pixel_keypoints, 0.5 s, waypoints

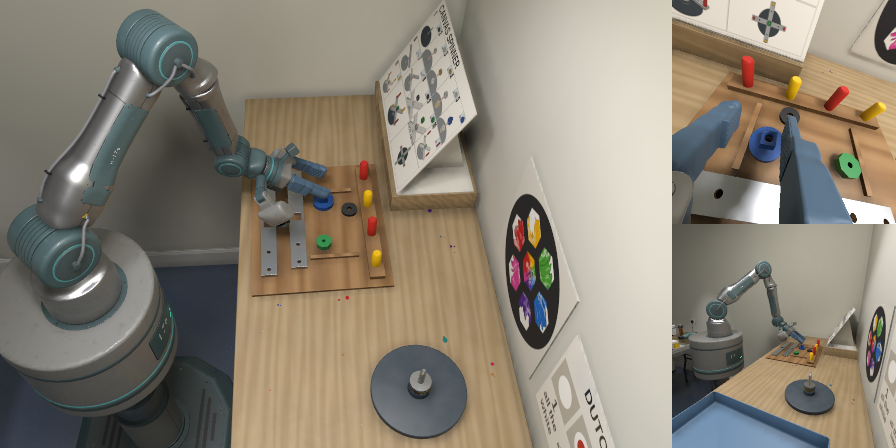R -32 -81 1542, 82 30 49, 6 80 -60, 52. Base. Camera 1260, 0 -60 -80

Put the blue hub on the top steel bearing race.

R446439509487448507489471516 B500500500
